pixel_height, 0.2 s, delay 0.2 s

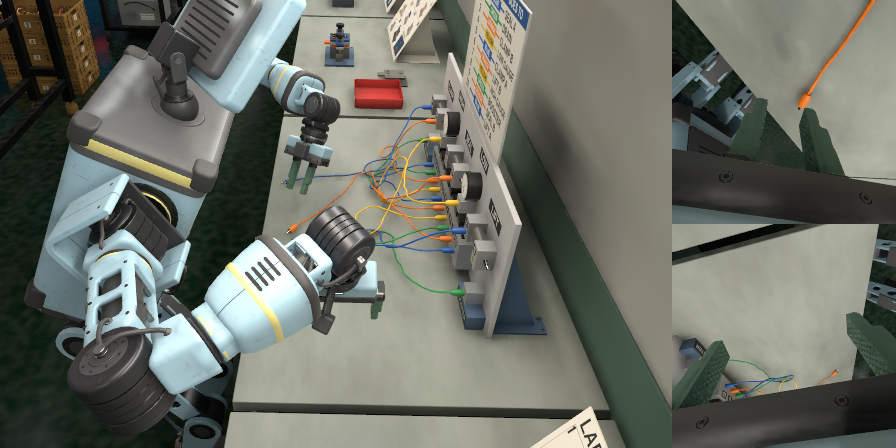R 16 672 659, 0 94 33, -100 0 1, 110. L -80 829 1248, -29 86 -42, 83 1 -55, 32. Base. Camera 912, 1 60 80, 100 -2 0

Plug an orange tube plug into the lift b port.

R336309240 L297186083 B498451500
